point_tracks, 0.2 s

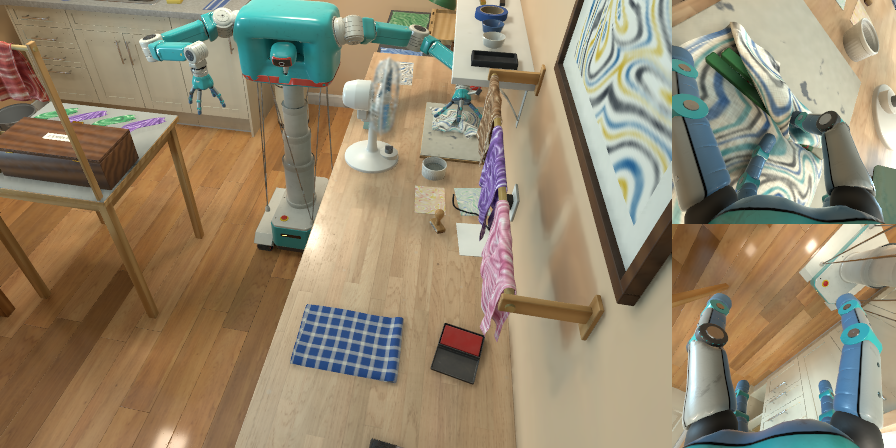R -529 -496 1964, 1 73 68, 98 14 -16, 126, tips 0 -73 123, 72 0 123, 0 72 123, -72 0 123. L 509 -430 1987, -14 99 -7, -15 -9 -98, 26, tips 0 17 123, 96 0 108, 0 -23 125, -94 0 110. Base. Camera 2011, -1 -73 -69
0: (200.2, 74.5, 1.882)
1: (189.5, 100.3, 1.975)
2: (222.8, 103.8, 1.952)
3: (0.000, -0.073, 0.123)
4: (0.072, 0.000, 0.123)
5: (0.000, 0.072, 0.123)
6: (-0.072, 0.000, 0.123)
10: (461.2, 91.4, 1.996)
11: (458.1, 117.7, 1.965)
12: (456.9, 121.1, 2.010)
13: (0.000, 0.017, 0.123)
14: (0.096, 0.000, 0.108)
15: (0.000, -0.023, 0.125)
16: (-0.094, 0.000, 0.110)
base: (0.000, 0.000, 0.000)

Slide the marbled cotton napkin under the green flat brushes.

0: (200.2, 74.5, 1.881)
1: (189.5, 100.2, 1.975)
2: (222.8, 103.8, 1.951)
10: (461.5, 88.6, 1.994)
11: (458.5, 114.7, 1.959)
12: (457.1, 118.7, 2.015)
13: (0.000, 0.023, 0.123)
15: (0.000, -0.031, 0.125)
16: (-0.097, 0.000, 0.108)
